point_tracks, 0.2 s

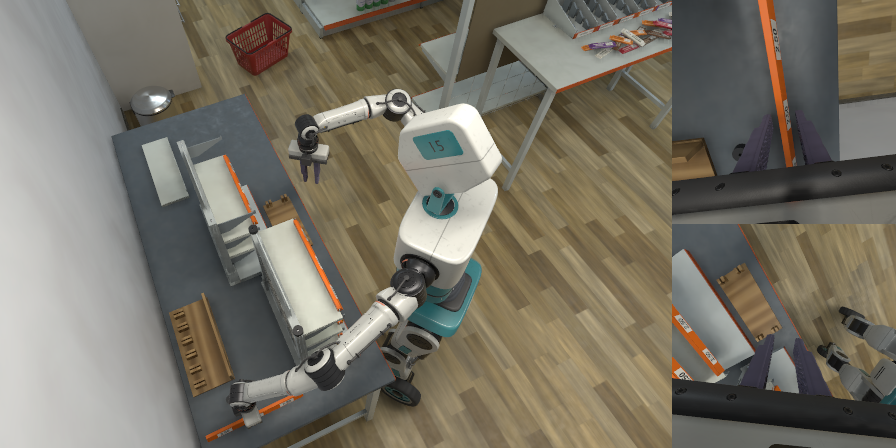R -87 -162 1711, 1 54 84, 98 17 -13, 30. L -270 627 1587, 1 54 84, 43 76 -49, 35. Base. Camera 1709, -1 -54 -84
0: (308.4, 155.3, 1.610)
1: (303.6, 176.3, 1.715)
2: (317.3, 178.6, 1.708)
10: (247.4, 404.8, 1.486)
11: (256.3, 420.9, 1.573)
12: (250.5, 405.0, 1.600)
base: (0.000, 0.000, 0.000)

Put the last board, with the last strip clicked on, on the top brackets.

10: (248.4, 406.0, 1.500)
11: (257.1, 421.9, 1.588)
12: (251.4, 406.1, 1.615)
